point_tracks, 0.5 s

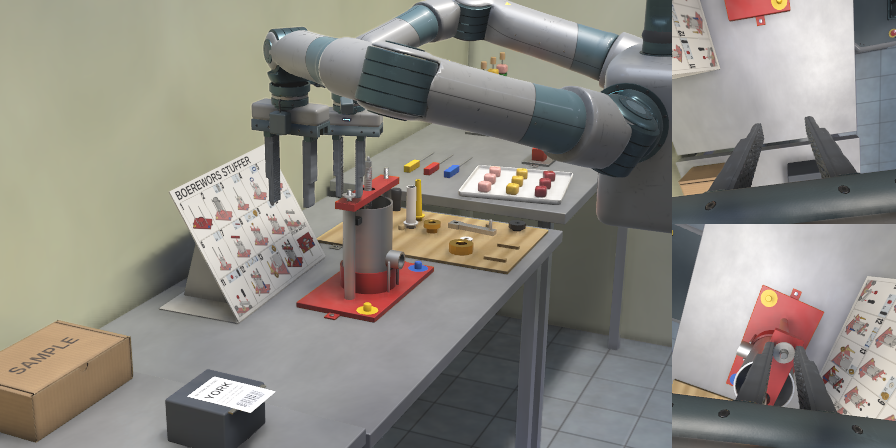R 27 -67 2205, 1 95 32, -98 -6 20, 28. L -77 -47 1911, 0 95 33, 89 15 -43, 57. Camera 884, 0 -95 -32
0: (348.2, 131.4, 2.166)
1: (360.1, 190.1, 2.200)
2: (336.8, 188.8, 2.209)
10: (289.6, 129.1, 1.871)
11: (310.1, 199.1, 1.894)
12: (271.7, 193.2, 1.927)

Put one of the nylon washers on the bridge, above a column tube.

0: (348.3, 135.7, 2.168)
1: (353.3, 194.0, 2.205)
2: (343.6, 193.4, 2.209)
